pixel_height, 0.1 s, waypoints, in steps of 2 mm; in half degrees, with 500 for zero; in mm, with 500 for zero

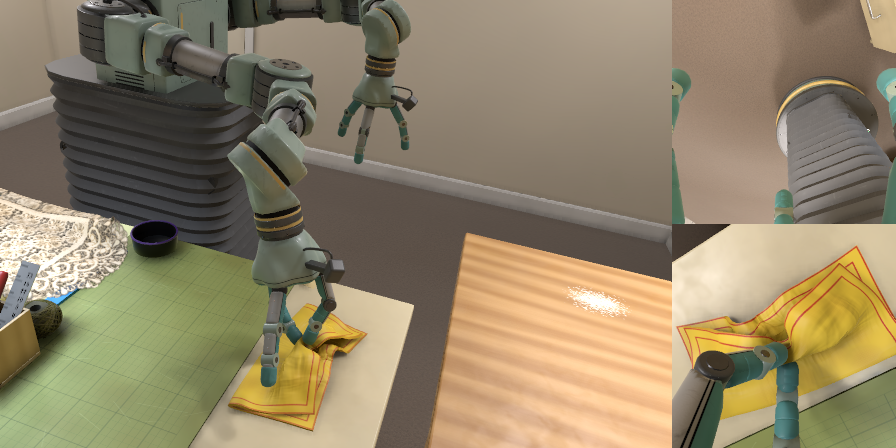R 7 479 514, 26 94 -21, -94 20 -26, 68, tips 0 -6 145, 95 55 129, -8 8 145. L 111 396 1026, 0 100 0, -30 0 -96, 142, tips 0 82 147, 71 -41 147, -71 -41 147. Camera 1273, 5 50 86, 99 -10 0

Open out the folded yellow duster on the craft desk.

R282326401490500461485t500508495i500500500m510490494 L368143438500500500500
